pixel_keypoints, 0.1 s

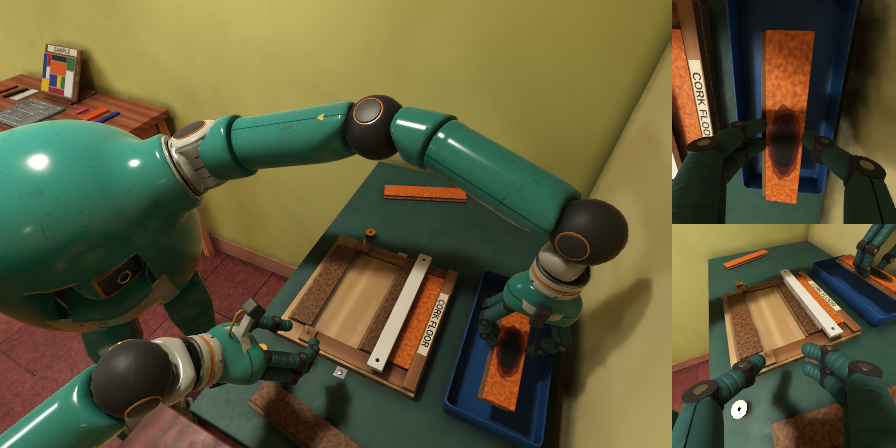R -60 170 563, 61 7 79, 68 48 -56, 38, tips 0 -29 145, 12 27 146, -12 27 146. L 268 178 572, -1 72 69, 88 34 -34, 37, tips 0 28 145, 12 -27 147, -12 -26 147. Base. Camera 585, -5 -74 -68

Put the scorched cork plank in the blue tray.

R392692500448651498470686502t500500500i500500500m500500500 L704607512688685515659666506t500492498i500507498m500507498 B500500500
